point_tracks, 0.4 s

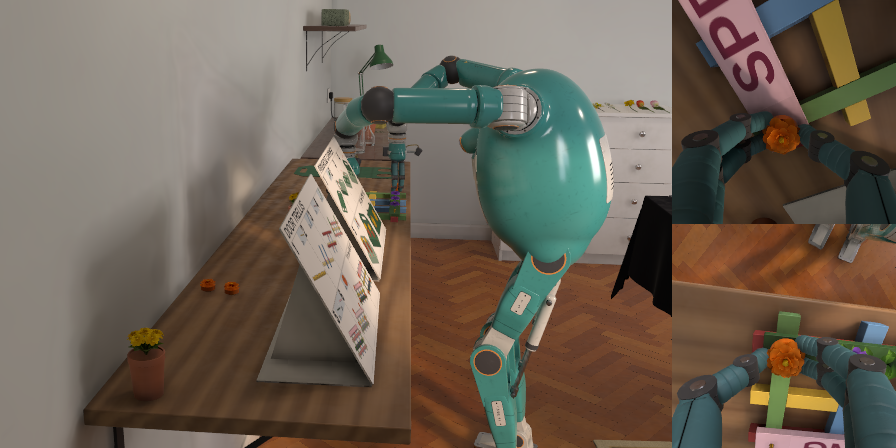R 199 -126 2483, 0 96 28, 8 28 -96, 21, tips 0 -20 145, 12 18 146, -12 19 146. L 27 -58 2236, -1 96 27, 83 16 -53, 21, tips 0 19 145, 12 -18 146, -12 -19 146. Base. Camera 582, 1 -96 -27
0: (395.8, 149.4, 2.450)
1: (393.9, 183.7, 2.502)
2: (395.9, 186.5, 2.463)
3: (0.000, -0.020, 0.145)
4: (0.012, 0.018, 0.146)
5: (-0.012, 0.019, 0.146)
10: (344.5, 164.1, 2.204)
11: (349.7, 204.6, 2.225)
12: (338.3, 202.6, 2.247)
13: (0.000, 0.019, 0.145)
14: (0.012, -0.018, 0.146)
15: (-0.012, -0.019, 0.146)
base: (0.000, 0.000, 0.000)

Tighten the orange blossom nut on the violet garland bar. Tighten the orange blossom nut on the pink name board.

0: (396.1, 149.2, 2.450)
1: (396.3, 184.2, 2.494)
2: (393.9, 185.7, 2.471)
3: (0.000, -0.005, 0.139)
4: (0.012, 0.007, 0.142)
5: (-0.012, 0.007, 0.142)
10: (344.4, 163.7, 2.204)
11: (345.9, 204.2, 2.225)
12: (341.6, 202.3, 2.246)
13: (0.000, 0.005, 0.139)
14: (0.012, -0.007, 0.142)
15: (-0.012, -0.006, 0.142)
